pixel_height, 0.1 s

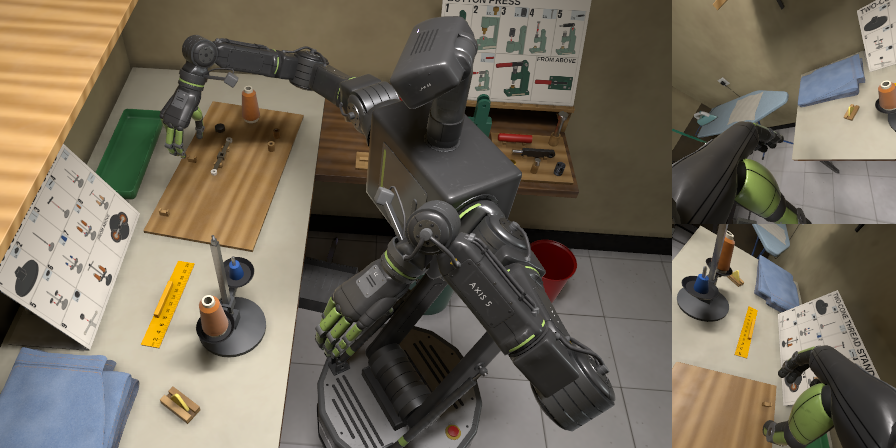R -333 1054 1175, 1 100 3, -51 3 -86, 57, tips 15 11 124, 24 83 126, 7 83 126, -10 40 66, -22 39 60. L 48 864 549, 0 100 1, 89 -1 45, 96, tips 15 12 123, 21 -106 124, 4 -106 125, -13 -107 122, -28 -104 102. Base. Camera 1311, 2 75 66, 100 -2 0

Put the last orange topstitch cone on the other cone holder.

R197133246501509500501t500500500i500500500m500500500r500500500l500500499 L354322448500500500500 B500500500
